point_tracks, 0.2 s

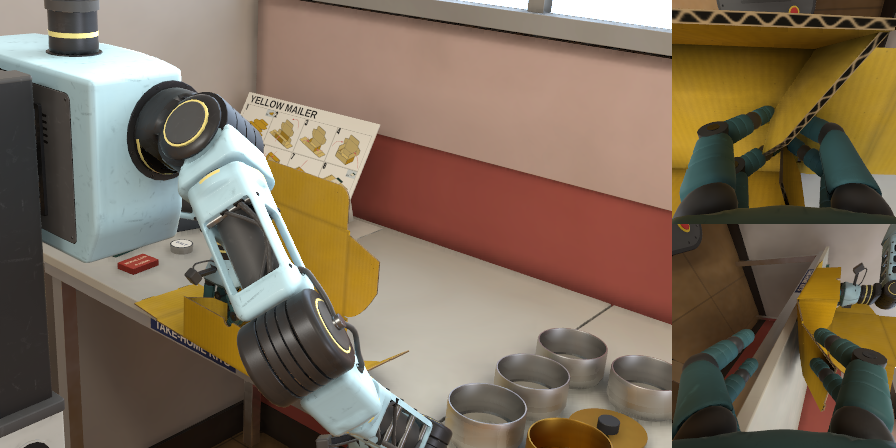R 4 283 1294, -45 4 89, -12 -99 -2, 61, tips 18 -38 131, 19 39 131, -19 38 131, -19 -38 131. L -194 178 1590, -5 94 33, -73 -26 63, 0, tips 19 -1 127, 19 -16 127, -19 -6 125, -19 8 126. Base. Camera 1520, 6 -94 -35
0: (378.0, 430.8, 1.187)
1: (340.8, 444.2, 1.295)
2: (334.1, 389.5, 1.294)
3: (0.018, -0.038, 0.131)
4: (0.019, 0.039, 0.131)
5: (-0.019, 0.038, 0.131)
6: (-0.019, -0.038, 0.131)
10: (227.6, 259.9, 1.550)
11: (223.3, 320.0, 1.597)
12: (230.6, 323.7, 1.584)
13: (0.019, -0.001, 0.127)
14: (0.019, -0.016, 0.127)
15: (-0.019, -0.006, 0.125)
16: (-0.019, 0.008, 0.126)
base: (0.000, 0.000, 0.000)

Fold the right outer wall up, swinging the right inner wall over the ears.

0: (383.1, 389.0, 1.197)
1: (338.1, 416.4, 1.292)
2: (324.8, 362.6, 1.293)
5: (-0.019, 0.039, 0.131)
6: (-0.019, -0.039, 0.131)
10: (227.0, 265.3, 1.553)
11: (222.5, 324.8, 1.601)
12: (229.8, 328.7, 1.588)
13: (0.021, -0.014, 0.120)
14: (0.018, -0.004, 0.125)
15: (-0.019, 0.007, 0.118)
16: (-0.019, -0.003, 0.121)
